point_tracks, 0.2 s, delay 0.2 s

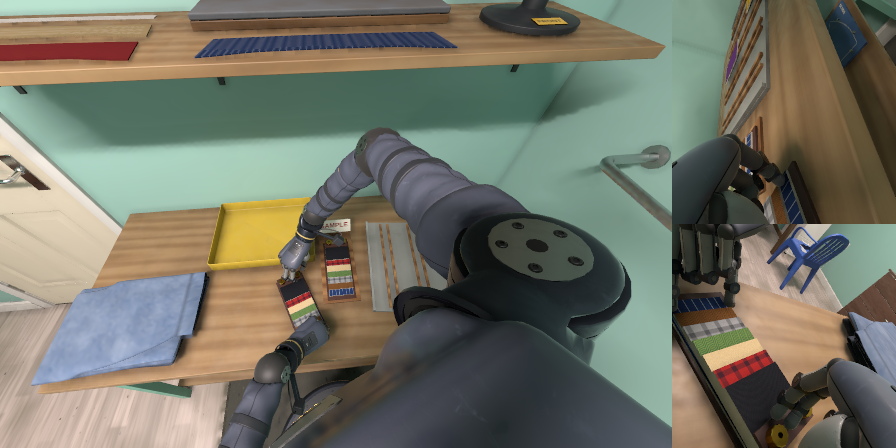R -124 159 829, -7 62 78, -60 60 -53, 28, tips 15 25 125, 23 69 125, 6 69 126, -10 40 63, -22 40 57. L -69 313 744, -19 16 97, -90 37 -24, 44, tips 11 -7 126, 13 -86 128, 7 -45 63, -10 -43 56, -22 -42 51. Base. Head -42 52. Camera 796, 0 -62 -79
0: (295.0, 252.3, 0.735)
1: (301.8, 266.8, 0.841)
2: (291.7, 277.3, 0.816)
3: (0.015, 0.025, 0.125)
4: (0.023, 0.069, 0.125)
5: (0.006, 0.069, 0.126)
6: (-0.010, 0.040, 0.063)
7: (-0.022, 0.040, 0.057)
10: (316.1, 342.6, 0.628)
11: (301.0, 335.8, 0.736)
12: (321.1, 325.4, 0.752)
13: (0.011, -0.007, 0.126)
14: (0.013, -0.086, 0.128)
15: (0.007, -0.045, 0.063)
16: (-0.010, -0.043, 0.056)
17: (-0.022, -0.042, 0.051)
base: (0.000, 0.000, 0.000)
head: (-0.735, 0.906)

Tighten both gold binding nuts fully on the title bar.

0: (290.1, 250.1, 0.723)
1: (301.2, 265.8, 0.827)
2: (289.2, 274.9, 0.807)
5: (0.006, 0.069, 0.125)
6: (-0.010, 0.040, 0.066)
7: (-0.022, 0.040, 0.058)
10: (316.4, 343.4, 0.632)
11: (303.6, 335.7, 0.742)
12: (319.0, 327.8, 0.754)
13: (0.015, -0.024, 0.126)
14: (0.016, -0.070, 0.128)
15: (0.006, -0.045, 0.063)
16: (-0.011, -0.043, 0.056)
